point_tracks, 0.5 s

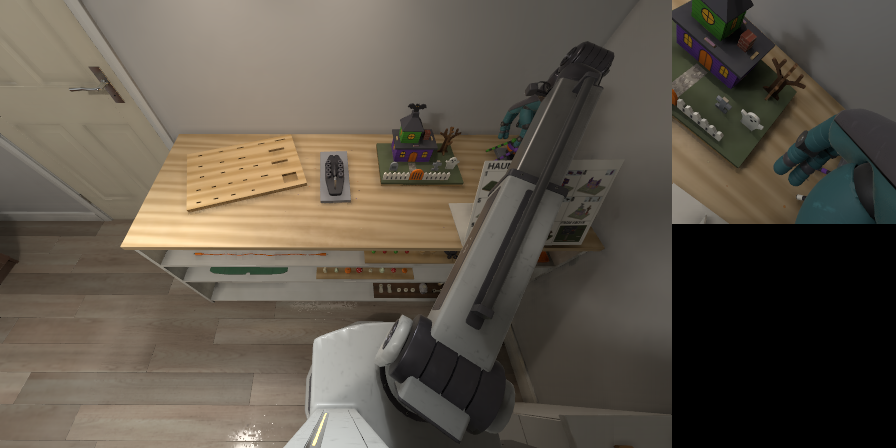R 528 -259 767, 0 80 60, -4 -60 80, 55, tips 15 12 122, 24 82 123, 6 83 123, -9 31 79, -18 32 70. Base. Head 0 57. Camera 800, 0 -54 -84
0: (527.9, 93.5, 0.695)
1: (517.1, 141.7, 0.737)
2: (502.6, 133.5, 0.797)
3: (0.015, 0.012, 0.122)
4: (0.024, 0.082, 0.123)
5: (0.006, 0.083, 0.123)
6: (-0.009, 0.031, 0.079)
7: (-0.018, 0.032, 0.070)
base: (0.000, 0.000, 0.000)
head: (0.000, 1.000)

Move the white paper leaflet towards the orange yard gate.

0: (575.3, 97.1, 0.678)
1: (567.2, 146.0, 0.704)
2: (546.8, 140.5, 0.770)
3: (0.015, 0.013, 0.122)
6: (-0.009, 0.031, 0.078)
7: (-0.017, 0.032, 0.071)
